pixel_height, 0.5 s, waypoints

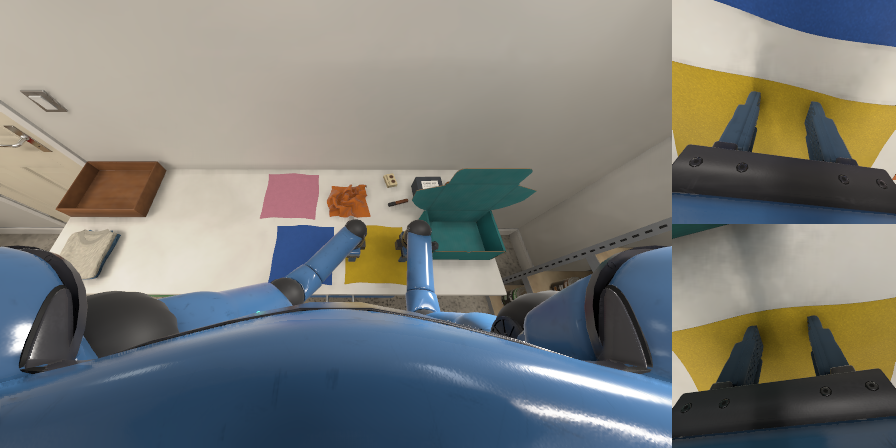R 278 903 322, 0 100 0, -1 0 -100, 50. L 67 903 324, 0 100 0, 1 0 100, 50. Base. Head 0 63. Camera 916, 0 89 46, 100 0 0

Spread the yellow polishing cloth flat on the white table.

R400253010 L350252010 B500500500
